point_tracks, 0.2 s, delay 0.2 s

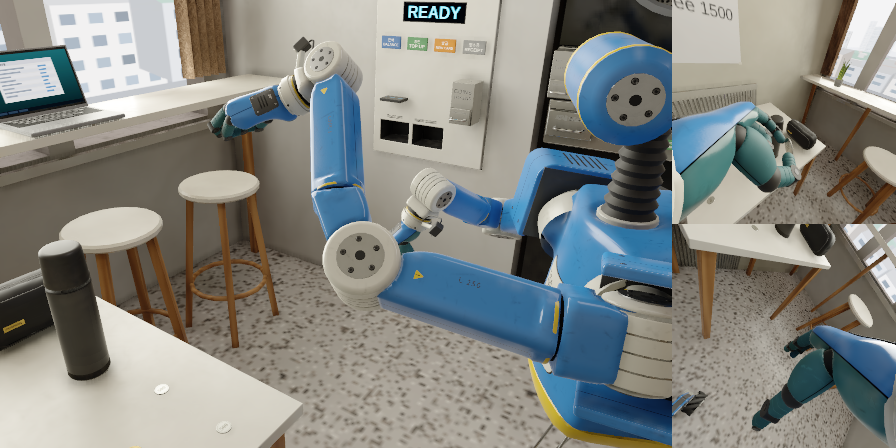R 138 125 1165, 21 90 37, -96 12 25, 96, tips 15 -12 123, 21 106 124, 4 106 125. L -178 -158 920, -43 33 84, 82 -24 51, 10, tips 18 -29 107, 18 -64 108, 6 -45 66. Base. Camera 679, 0 -91 -42
0: (387.7, 230.6, 1.120)
1: (423.2, 276.5, 1.151)
2: (371.6, 281.4, 1.180)
3: (0.015, -0.012, 0.123)
4: (0.021, 0.106, 0.124)
5: (0.004, 0.106, 0.125)
10: (253.9, 96.7, 0.819)
11: (241.6, 131.8, 0.928)
12: (225.6, 134.5, 0.912)
13: (0.018, -0.029, 0.107)
14: (0.018, -0.064, 0.108)
15: (0.006, -0.045, 0.066)
base: (0.000, 0.000, 0.000)

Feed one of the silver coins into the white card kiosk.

0: (387.6, 230.5, 1.122)
1: (423.1, 276.4, 1.152)
2: (371.6, 281.4, 1.181)
10: (254.0, 96.6, 0.820)
11: (240.7, 132.0, 0.928)
12: (226.8, 134.3, 0.914)
13: (0.018, -0.031, 0.106)
14: (0.019, -0.060, 0.106)
base: (0.061, -0.073, -0.179)
